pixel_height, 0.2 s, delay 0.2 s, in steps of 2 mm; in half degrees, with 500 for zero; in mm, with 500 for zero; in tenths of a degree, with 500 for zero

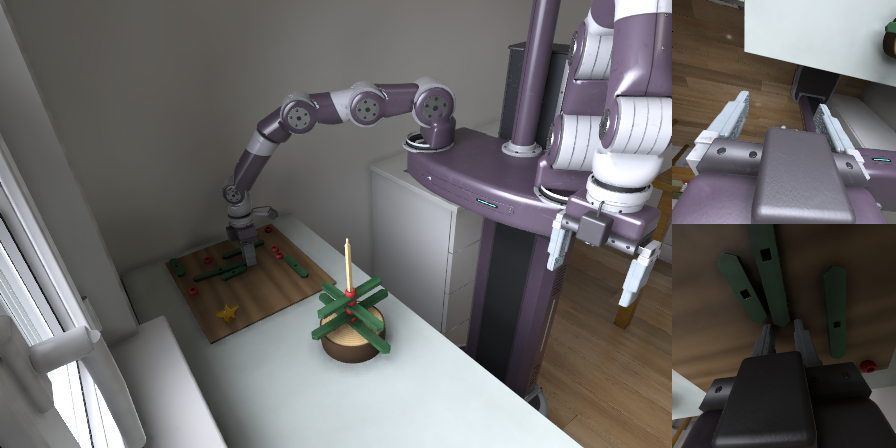R -301 724 1022, 0 100 -1, -45 0 89, 30. L 342 408 486, 0 100 0, -58 0 82, 94. Base. Camera 1529, -3 52 85, 100 6 0

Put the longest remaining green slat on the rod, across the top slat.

R246259400500500500500 L590276560 B500500500
